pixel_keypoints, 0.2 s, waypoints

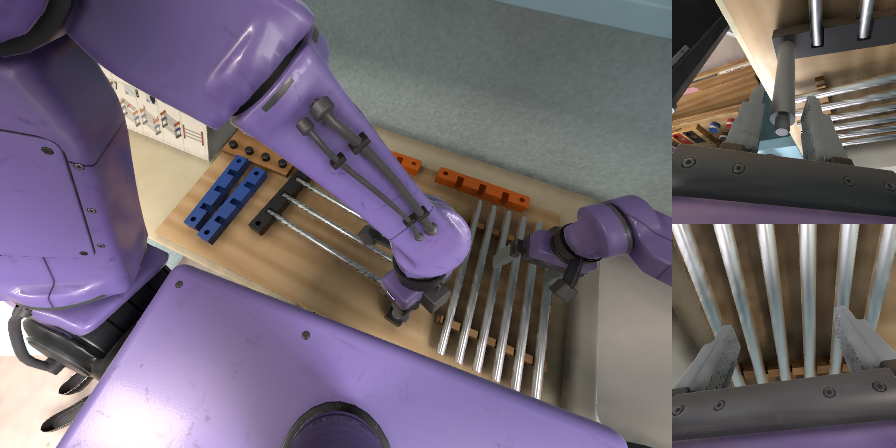R 402 96 566, 0 44 90, -94 -31 15, 94. L 131 138 456, 15 61 78, 82 -52 25, 38. Base. Head 20 64. Camera 635, 0 -44 -90

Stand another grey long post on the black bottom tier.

R729534500713577500658551500 L581529395587575419560607416 B500500500
